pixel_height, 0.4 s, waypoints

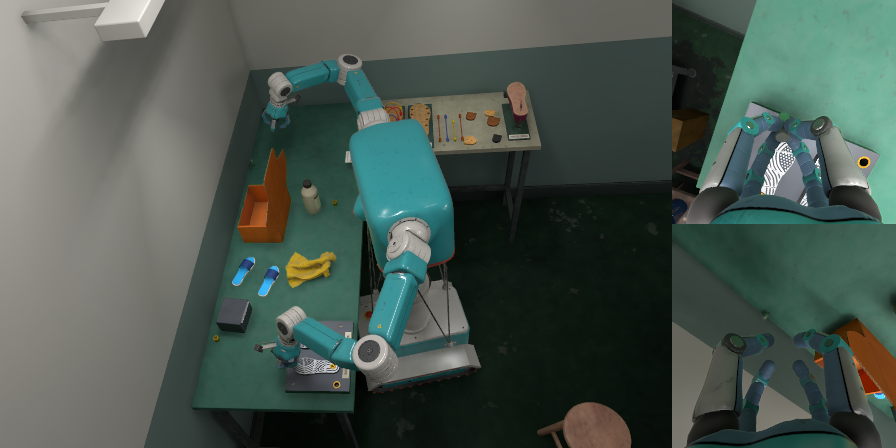R -428 1327 1611, -31 94 15, -20 9 -98, 34, tips 0 -24 123, 23 0 123, 0 24 123, -24 0 123. L -377 1509 708, -31 94 -11, -86 -22 47, 8, tips 0 9 121, 11 0 122, 0 -12 122, -10 0 121. Base. Camera 1598, -11 77 63, 99 14 0

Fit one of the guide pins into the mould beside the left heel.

R274123270500500500501t500499500i500500500m500500500r500500500 L303367088516440501492t500475481i463500467m501536467r534500470
